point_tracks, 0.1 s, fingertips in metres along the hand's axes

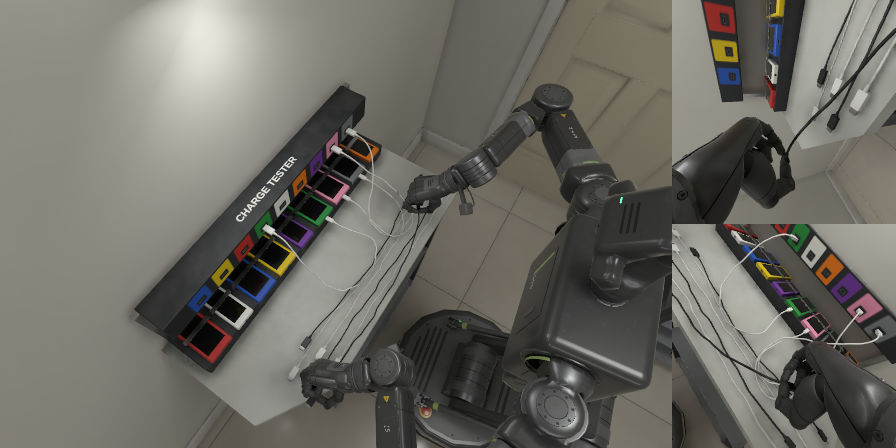R 227 -33 1105, 1 50 86, -99 -13 9, 0, tips 17 39 106, 19 53 109, 7 44 66, -10 42 58, -21 41 53. L -51 381 871, -42 83 35, 79 53 -30, 4, tips 17 -33 106, 18 -60 108, 6 -45 63, -10 -43 55, -22 -42 51. Base. Camera 1049, -1 -48 -88
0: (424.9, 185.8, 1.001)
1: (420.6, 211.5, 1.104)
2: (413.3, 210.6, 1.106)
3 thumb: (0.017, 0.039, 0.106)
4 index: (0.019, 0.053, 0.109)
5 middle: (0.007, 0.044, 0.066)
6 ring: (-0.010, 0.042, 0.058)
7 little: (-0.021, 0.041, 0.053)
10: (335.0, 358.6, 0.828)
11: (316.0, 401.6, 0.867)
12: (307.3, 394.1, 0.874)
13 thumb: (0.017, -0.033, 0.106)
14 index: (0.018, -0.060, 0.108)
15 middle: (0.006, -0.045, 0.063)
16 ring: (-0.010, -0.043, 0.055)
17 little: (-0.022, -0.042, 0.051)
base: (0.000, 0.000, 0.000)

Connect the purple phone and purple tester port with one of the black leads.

0: (417.7, 191.1, 0.990)
1: (414.2, 217.3, 1.092)
2: (406.8, 217.1, 1.092)
3 thumb: (0.018, 0.043, 0.105)
4 index: (0.020, 0.049, 0.106)
10: (338.9, 349.7, 0.828)
11: (313.5, 388.1, 0.871)
12: (307.6, 380.9, 0.879)
13 thumb: (0.017, -0.038, 0.105)
14 index: (0.019, -0.055, 0.106)
16 ring: (-0.010, -0.044, 0.055)
17 little: (-0.021, -0.042, 0.051)
